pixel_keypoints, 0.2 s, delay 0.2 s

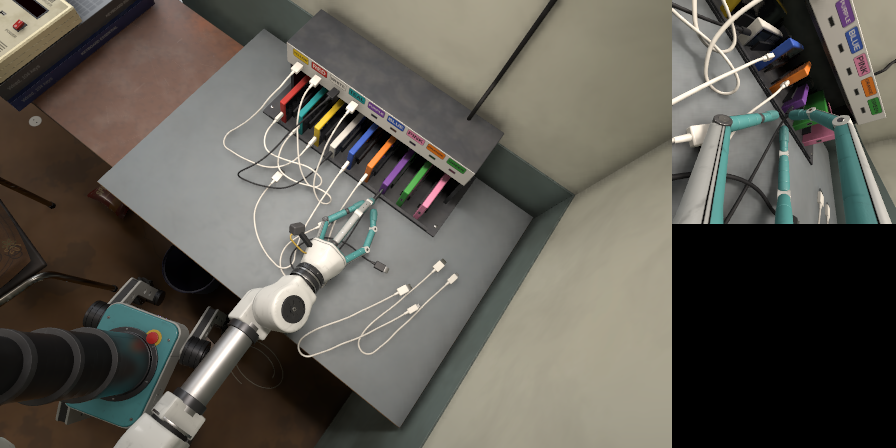R 68 -36 876, 56 -63 54, 81 27 -52, 19, tips 0 -16 200, 13 8 199, -14 8 199. Base. Camera 841, 8 -31 -95

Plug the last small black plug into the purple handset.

R501527502525470500539476503t500503500i498499500m502499500 B500500500
